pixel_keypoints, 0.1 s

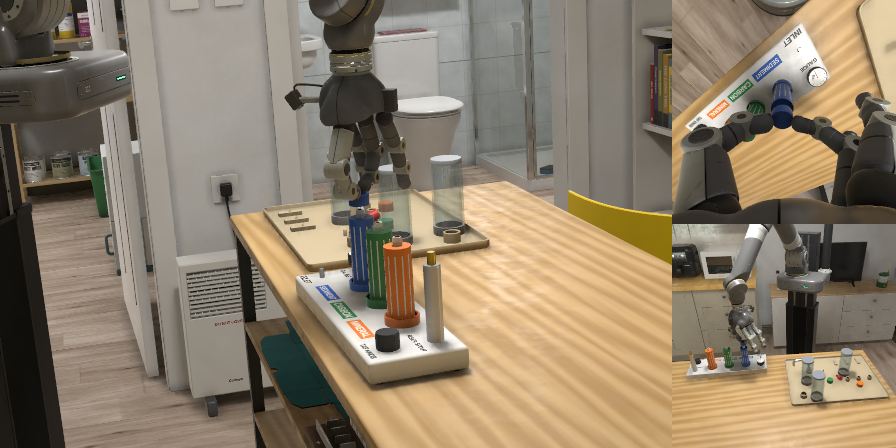R 34 -44 1612, 7 96 26, 41 -27 87, 22, tips 0 -26 158, 30 100 173, 0 20 160, -30 100 173. Base. Camera 534, -7 -97 -25

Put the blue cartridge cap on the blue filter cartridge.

R517343501519468506527461498t500503499i500500500m500495498r500500500 B500500500
